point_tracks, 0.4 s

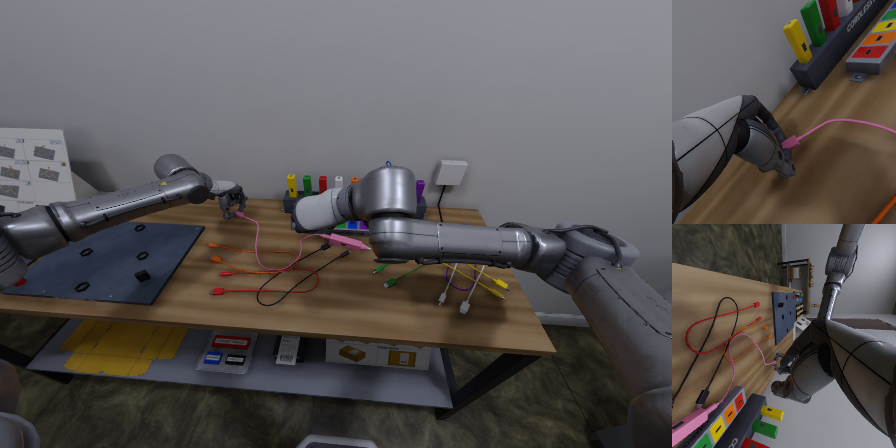R -58 -7 558, -20 1 98, -96 18 -20, 15, tips 15 29 134, 17 73 136, 6 47 80, -11 44 72. L -325 -33 802, 1 74 67, -45 60 -66, 2, tips 18 -37 122, 19 -65 123, 7 -47 72, -11 -44 63. Base. Head 4 42. Camera 558, 0 -74 -68
0: (315.9, 218.2, 0.441)
1: (317.0, 218.7, 0.562)
2: (301.8, 221.4, 0.555)
3: (0.015, 0.029, 0.134)
4: (0.017, 0.073, 0.136)
5: (0.006, 0.047, 0.080)
6: (-0.011, 0.044, 0.072)
10: (224.6, 181.7, 0.722)
11: (233.5, 215.0, 0.795)
12: (238.4, 211.1, 0.809)
13: (0.018, -0.037, 0.122)
14: (0.019, -0.065, 0.123)
15: (0.007, -0.047, 0.072)
16: (-0.011, -0.044, 0.063)
base: (0.000, 0.000, 0.000)
head: (0.074, 0.737)

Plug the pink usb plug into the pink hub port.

0: (315.8, 218.2, 0.441)
1: (316.9, 218.7, 0.562)
2: (301.9, 221.4, 0.555)
4: (0.016, 0.073, 0.135)
10: (216.2, 171.1, 0.695)
11: (232.8, 208.7, 0.752)
12: (238.0, 205.3, 0.765)
13: (0.019, -0.051, 0.117)
14: (0.022, -0.051, 0.116)
15: (0.007, -0.048, 0.069)
16: (-0.011, -0.046, 0.060)
head: (0.073, 0.737)
